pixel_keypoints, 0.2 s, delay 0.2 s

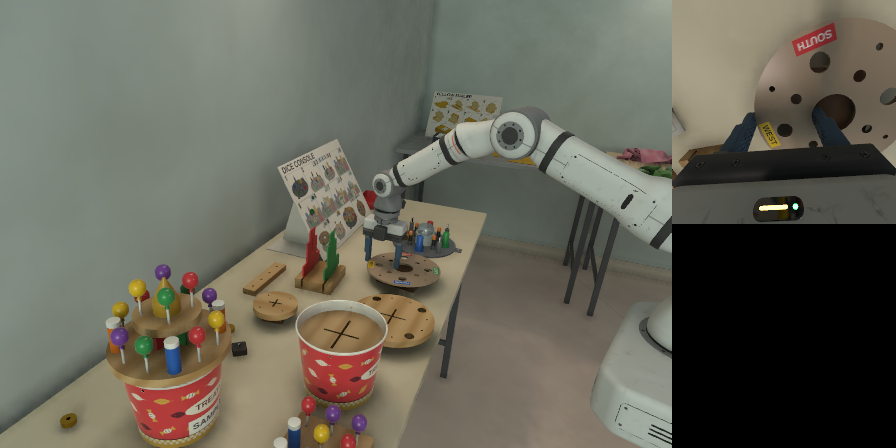R 128 100 1325, -4 92 39, 89 21 -40, 74. Base. Camera 642, 4 -92 -39

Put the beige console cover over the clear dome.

R551492510536544514560558505 B500500500
